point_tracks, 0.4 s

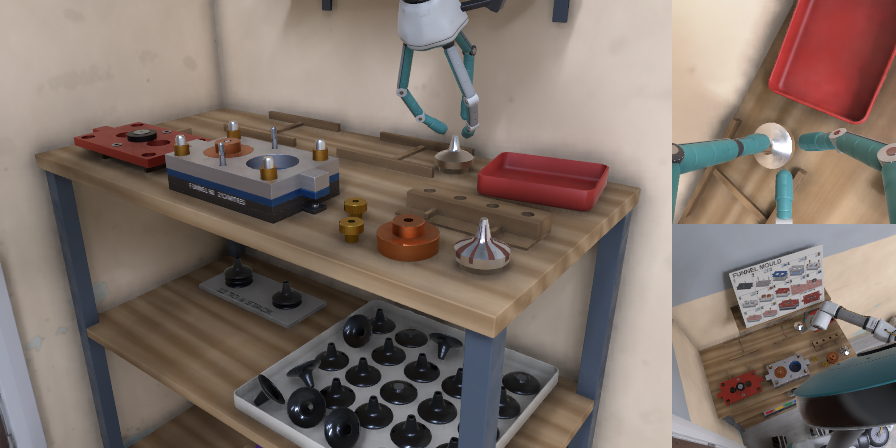R 169 -140 892, 33 66 68, -56 71 -42, 30, tips 0 -21 199, 18 10 199, -18 11 200. Base. Camera 311, -2 -92 -39
0: (437.8, 49.0, 0.811)
1: (465.3, 110.6, 0.903)
2: (448.0, 133.7, 0.882)
3: (0.000, -0.021, 0.199)
4: (0.018, 0.010, 0.199)
5: (-0.018, 0.011, 0.200)
base: (0.000, 0.000, 0.000)

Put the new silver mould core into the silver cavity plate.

0: (431.9, 52.1, 0.845)
1: (461.6, 105.7, 0.939)
2: (445.6, 129.9, 0.921)
3: (0.000, -0.022, 0.199)
